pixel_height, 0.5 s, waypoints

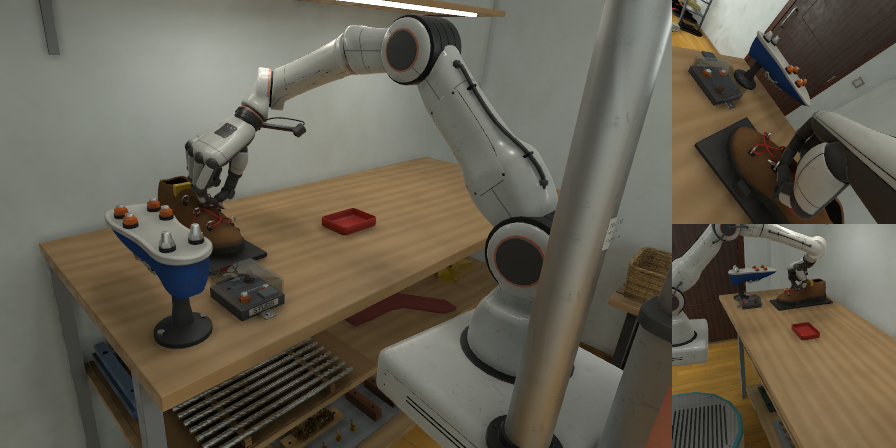R -256 351 950, -24 97 3, -53 -10 -84, 0, tips 24 56 154, 27 75 157, 10 63 91, -14 60 82, -31 58 74. Base. Camera 445, 2 37 93, 100 -4 0

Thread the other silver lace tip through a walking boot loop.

R212204094500500500504t500493501i499511500m500497510r500498511l501498510 B500500500
